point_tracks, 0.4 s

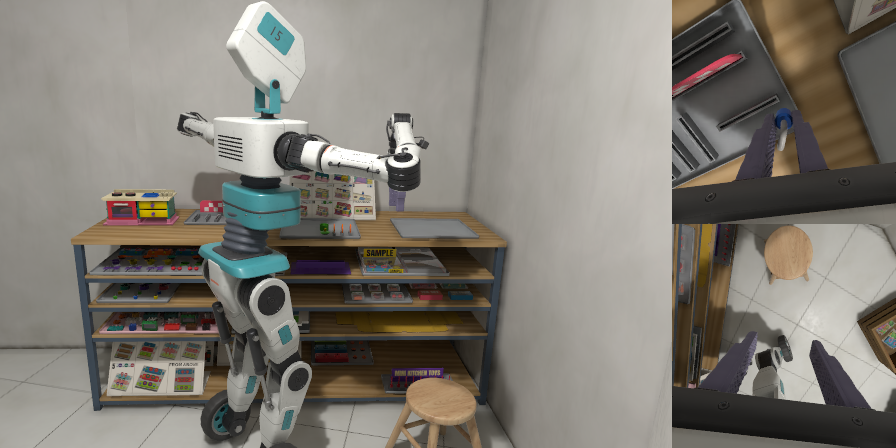R 195 -62 1524, -3 97 26, 17 26 -95, 70. L -366 -116 2171, -2 97 26, 96 9 -26, 22. Base. Camera 565, 2 -97 -26
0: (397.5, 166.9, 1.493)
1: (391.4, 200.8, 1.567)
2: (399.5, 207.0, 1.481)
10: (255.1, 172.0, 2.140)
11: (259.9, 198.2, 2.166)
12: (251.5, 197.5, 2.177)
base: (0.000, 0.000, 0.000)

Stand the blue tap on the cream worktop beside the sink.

0: (397.5, 166.9, 1.493)
1: (391.3, 200.8, 1.567)
2: (399.5, 206.9, 1.481)
10: (233.1, 167.3, 2.135)
11: (236.0, 193.4, 2.165)
12: (231.8, 193.1, 2.168)
